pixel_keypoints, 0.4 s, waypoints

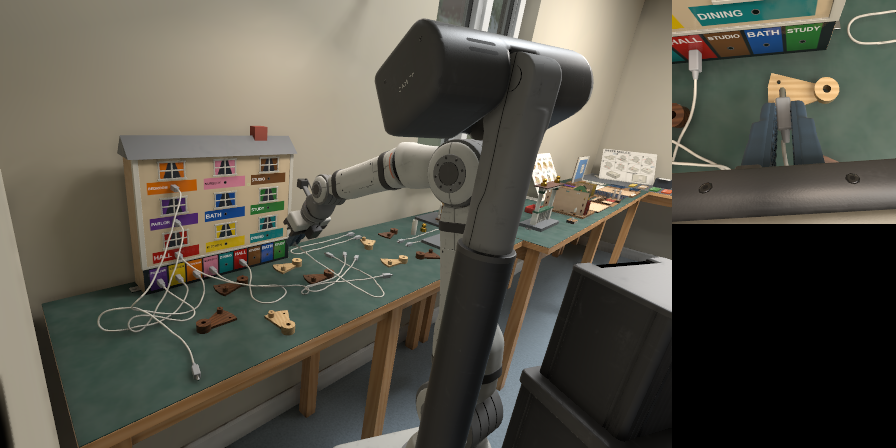R -118 46 1010, -47 56 68, 74 -17 65, 11. Base. Camera 1246, 9 -94 -32

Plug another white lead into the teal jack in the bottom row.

R429521423408557434415554428 B500500500
